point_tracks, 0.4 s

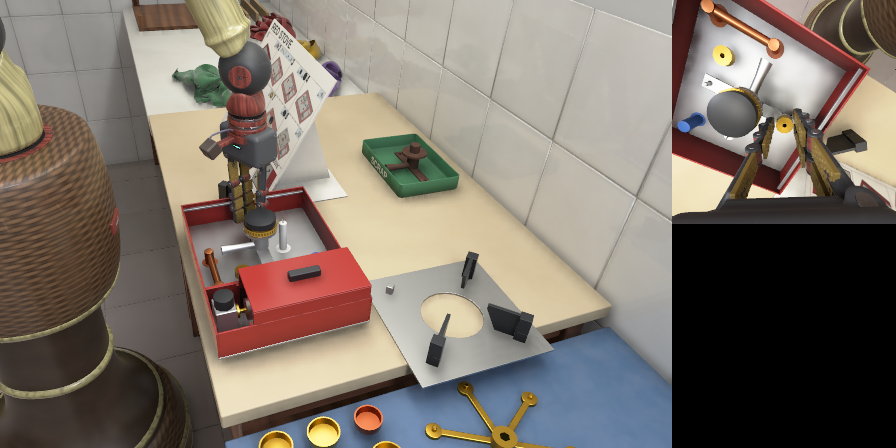R -157 -19 1001, -5 81 58, -78 -40 48, 31. Base. Camera 632, 5 -81 -58
0: (248.2, 156.1, 0.930)
1: (260.6, 218.3, 0.988)
2: (241.3, 207.7, 1.013)
base: (0.000, 0.000, 0.000)

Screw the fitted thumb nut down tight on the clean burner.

0: (248.4, 156.1, 0.930)
1: (264.3, 211.2, 1.008)
2: (237.1, 214.8, 0.993)
